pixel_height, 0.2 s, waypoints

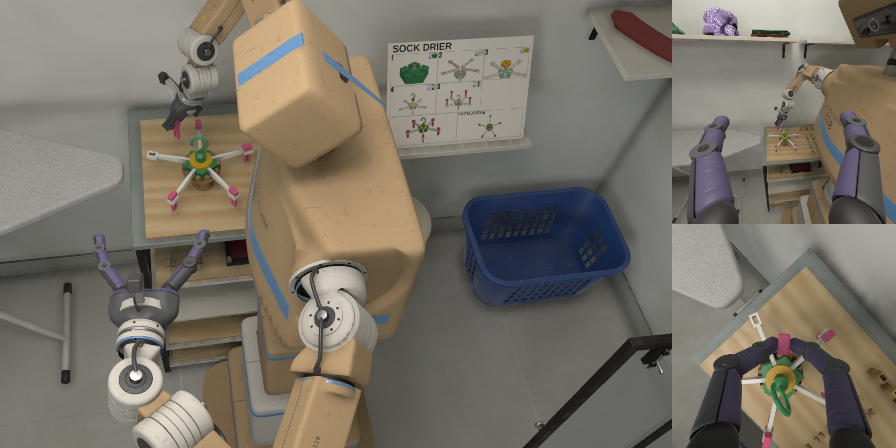R -269 1372 1236, -33 91 24, 57 -1 82, 9, tips 0 -13 145, 0 12 146. L -183 896 577, -7 7 100, 100 -6 7, 126, tips 0 75 146, 0 -74 147. Base. Camera 1567, 8 82 57, 100 -9 0

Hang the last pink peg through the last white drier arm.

R166124192499480500491t500512495i500483493 L150239672500500500500
